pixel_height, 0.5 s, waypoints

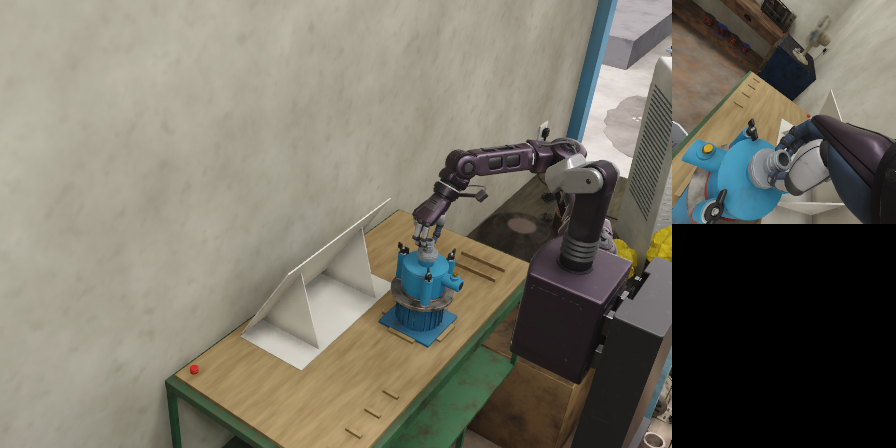R 268 981 1449, 1 100 1, -77 1 -63, 22, tips 12 21 104, 20 57 105, 5 55 105, -8 33 49, -19 34 44. Base. Camera 1238, 2 54 84, 100 -5 0

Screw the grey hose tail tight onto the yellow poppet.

R427242257499437500479t503518495i499492498m500493498r500501503l501499503
